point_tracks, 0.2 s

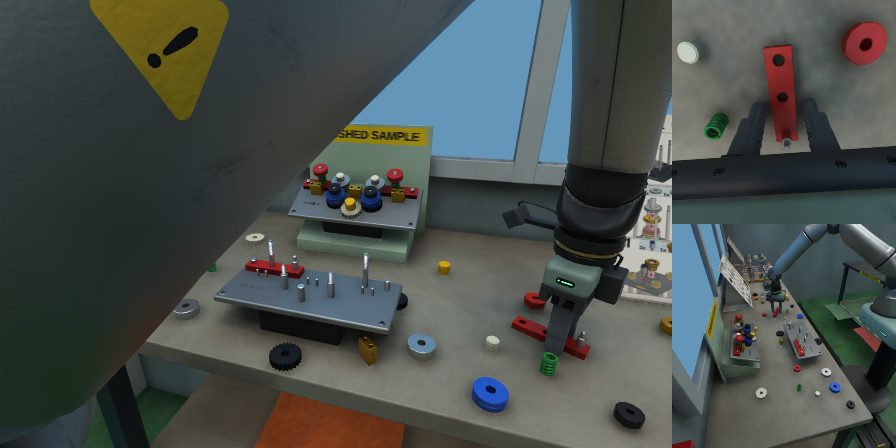R 296 147 490, 1 92 39, 72 -28 64, 36. Base. Camera 345, -1 -92 -39
0: (582.2, 253.9, 0.443)
1: (552.1, 345.2, 0.472)
2: (566.3, 325.1, 0.508)
base: (0.000, 0.000, 0.000)

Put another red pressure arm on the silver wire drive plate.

0: (581.9, 254.0, 0.444)
1: (554.8, 341.1, 0.480)
2: (563.5, 328.8, 0.502)
